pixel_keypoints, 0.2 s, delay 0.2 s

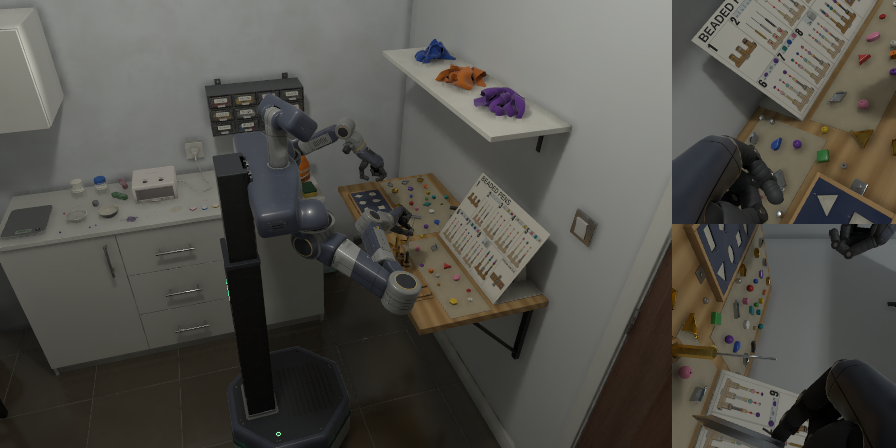R 258 23 1769, 79 45 41, 0 -67 74, 1, tips 16 35 124, 16 57 126, 7 44 66, -10 42 58, -22 41 53. L 143 -168 1999, 0 82 57, -97 -13 19, 13, tips 17 -27 107, 17 -67 108, 6 -43 74, -10 -40 66, -21 -39 59. Base. Camera 2062, 0 -82 -57

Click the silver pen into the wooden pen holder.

R537493520565512518564509514t501507498i501493498m500500500r500500500l501499501 L536394500529434501540436500t500500500i500500500m500500500r500500500l501500501 B500500500
